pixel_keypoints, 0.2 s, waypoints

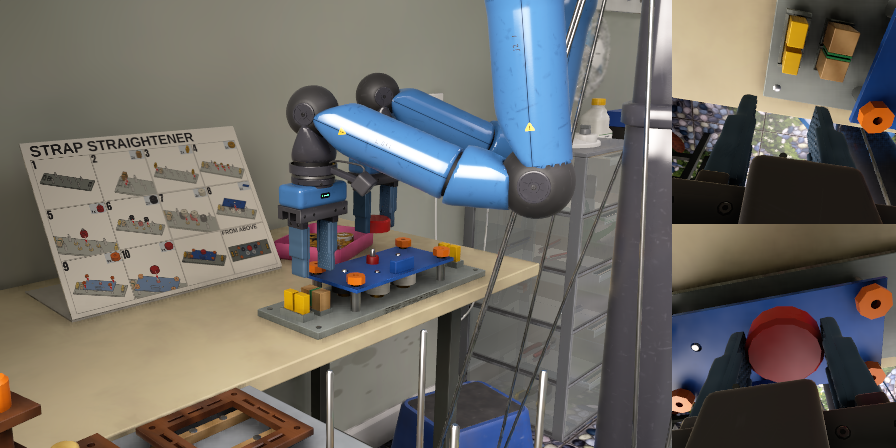R 69 -3 1283, -1 97 24, 70 -17 69, 55. L -33 60 1069, 0 97 24, 70 -17 69, 42. Base. Camera 404, 0 -97 -24

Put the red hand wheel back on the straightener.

R536411473522518475547509471 L476440500 B500500500
